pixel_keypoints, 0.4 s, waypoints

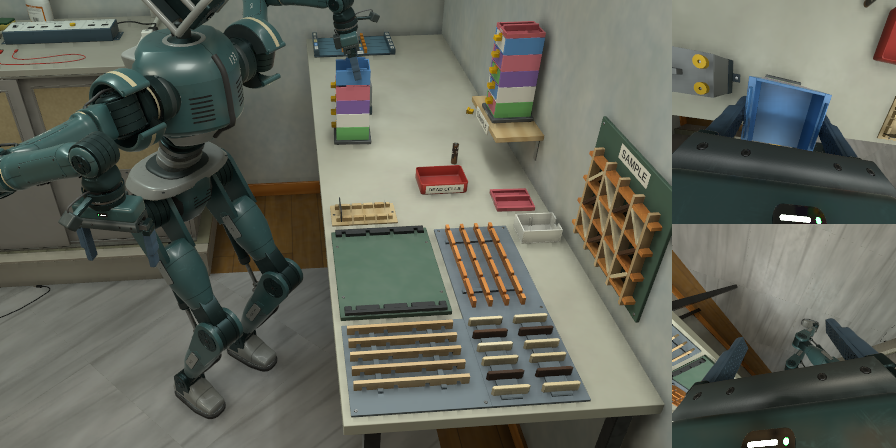R -386 57 1144, 2 81 59, -98 -9 15, 110. L 62 -461 1882, 24 78 58, 2 59 -81, 91. Base. Camera 960, -1 -81 -59

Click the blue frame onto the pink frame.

R272463500 L510216504520284506519264502 B500500500
